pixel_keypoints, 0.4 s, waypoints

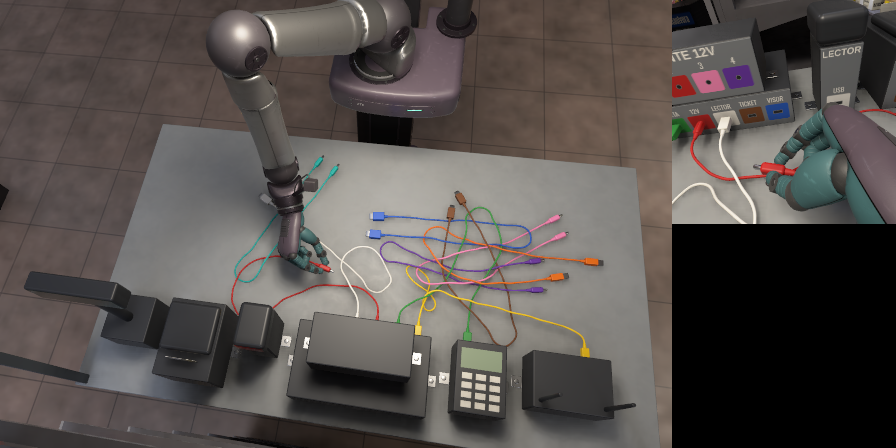R -35 93 1152, 64 62 45, -50 79 -37, 0, tips 17 35 124, 16 57 125, 7 44 63, -10 43 56, -22 42 51. Base. Camera 1950, -7 -40 -91

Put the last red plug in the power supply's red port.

R472502480502564473496570476t502515495i502485494m500501500r500500500l500500500 B500500500
